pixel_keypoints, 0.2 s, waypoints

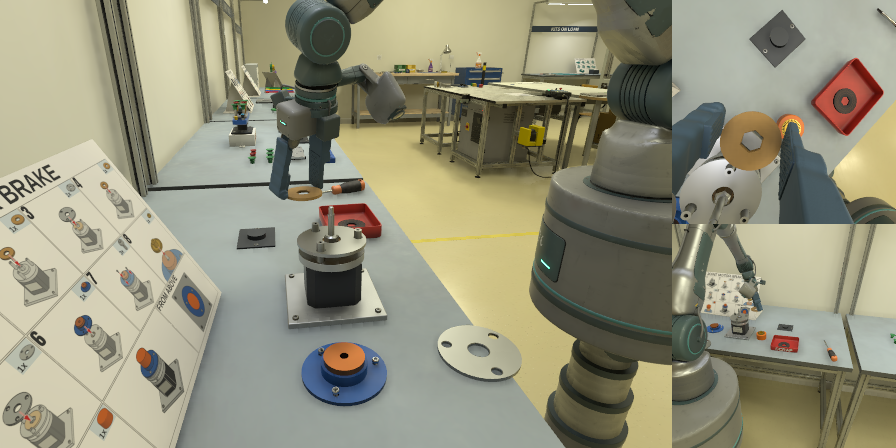R -40 -76 726, -6 78 63, 78 -35 51, 62. Base. Camera 376, 0 -92 -38

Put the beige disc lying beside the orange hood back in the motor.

R489312418467428426505408427 B500500500
